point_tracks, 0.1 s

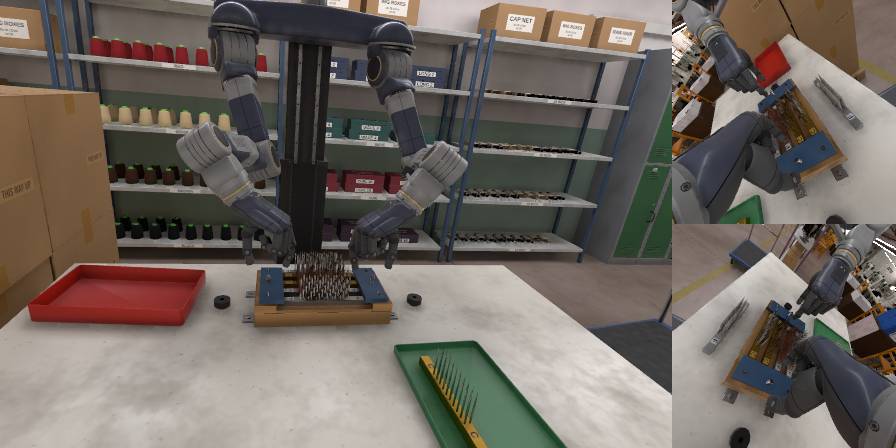R -130 69 721, -10 94 33, 99 8 9, 35, tips 15 12 125, 15 81 125, 7 43 74, -10 40 66, -22 39 60. L 73 79 759, -6 94 33, 98 0 19, 35, tips 15 -12 125, 15 -81 126, 6 -44 74, -10 -41 66, -21 -40 59. Base. Camera 417, 8 -94 -33
0: (270.3, 198.9, 0.681)
1: (253.2, 257.7, 0.718)
2: (281.9, 259.6, 0.723)
3: (0.015, 0.012, 0.125)
4: (0.015, 0.081, 0.125)
5: (0.007, 0.043, 0.074)
6: (-0.010, 0.040, 0.066)
7: (-0.022, 0.039, 0.060)
10: (376.8, 205.3, 0.719)
11: (384.0, 261.5, 0.764)
12: (357.7, 262.1, 0.754)
13: (0.015, -0.012, 0.125)
14: (0.015, -0.081, 0.126)
15: (0.006, -0.044, 0.074)
16: (-0.010, -0.041, 0.066)
17: (-0.021, -0.040, 0.059)
base: (0.000, 0.000, 0.000)

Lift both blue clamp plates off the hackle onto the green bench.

0: (273.6, 211.4, 0.690)
1: (256.3, 269.4, 0.725)
2: (284.9, 270.0, 0.735)
3: (0.016, 0.013, 0.125)
7: (-0.021, 0.039, 0.059)
10: (373.8, 215.6, 0.725)
11: (381.2, 270.7, 0.770)
12: (354.9, 271.2, 0.761)
14: (0.015, -0.082, 0.126)
15: (0.006, -0.044, 0.073)
16: (-0.010, -0.041, 0.065)
17: (-0.021, -0.039, 0.059)
